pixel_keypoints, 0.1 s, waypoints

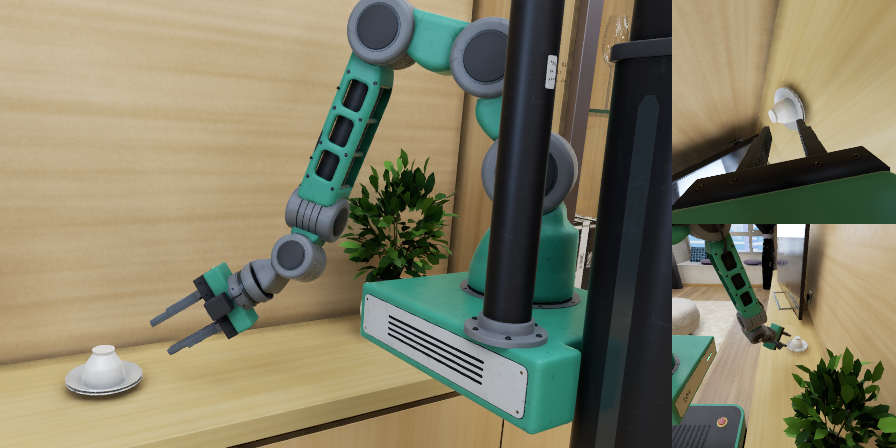R -281 183 997, -85 49 18, 51 86 6, 44. Camera 481, 6 -98 -18

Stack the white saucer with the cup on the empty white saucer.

R395599497321614496350685498
